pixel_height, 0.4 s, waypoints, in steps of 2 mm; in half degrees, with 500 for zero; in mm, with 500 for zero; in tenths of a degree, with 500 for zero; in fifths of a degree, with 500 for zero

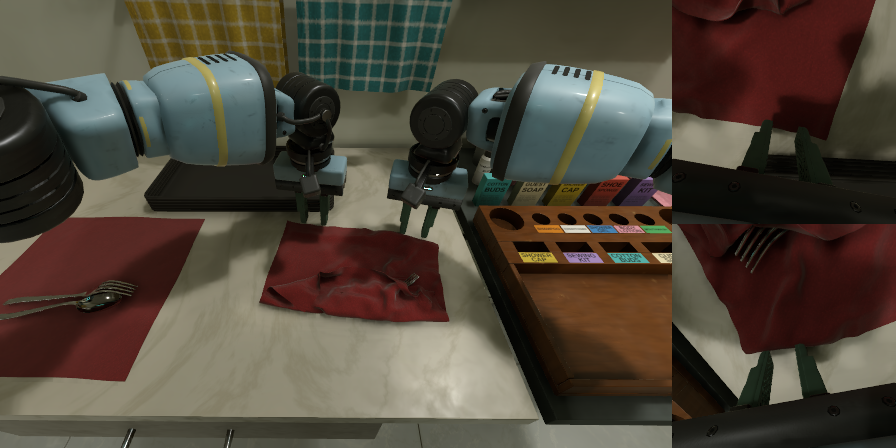R 141 370 362, 1 100 0, -96 1 27, 27. L -41 370 391, 0 100 -1, -99 0 16, 27. Base. Head 0 45. Camera 1204, 0 71 71, 100 0 0

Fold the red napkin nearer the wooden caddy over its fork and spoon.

R404233408500500500500 L307221407500500500500
